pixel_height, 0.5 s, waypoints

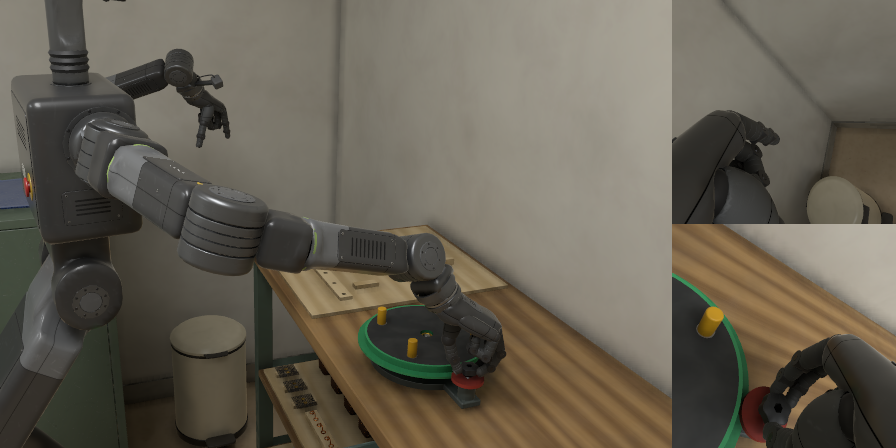R 227 596 972, 0 100 0, 100 0 10, 20, tips 15 30 124, 24 66 125, 6 64 125, -11 43 56, -22 42 51. L -311 446 1826, 0 100 0, -49 0 -87, 72, tips 15 12 123, 16 -106 124, 6 -44 74, -10 -40 66, -21 -39 59. Base. Camera 668, 1 35 94, 100 -3 0

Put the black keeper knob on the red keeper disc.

R467365071500598501484t505532486i498482494m500485493r500500500l501499500 L213138222500500500500t500500501i499499500m500500500r500500500l500500500 B500500500
